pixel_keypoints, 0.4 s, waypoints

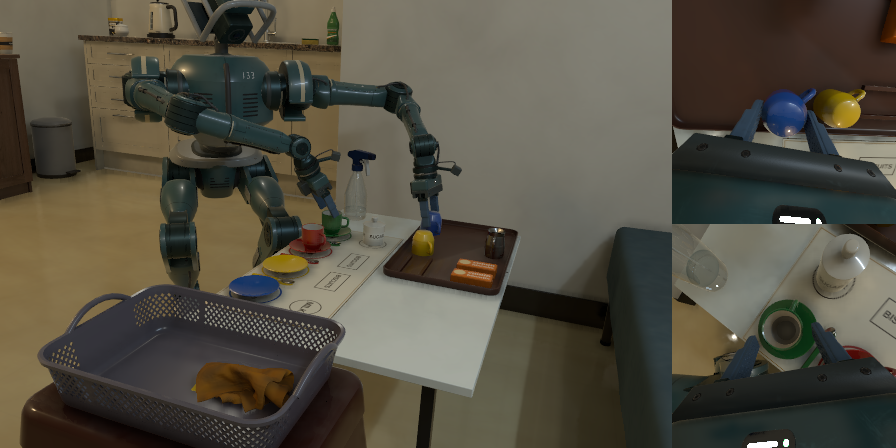R -23 -44 1605, 39 78 50, 44 31 -84, 74. L 267 -11 1591, 14 97 18, -51 23 -83, 57. Base. Camera 543, 4 -95 -31

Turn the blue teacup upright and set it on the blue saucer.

R453409445475439456480471450 L591399446578467452584462453 B500500500
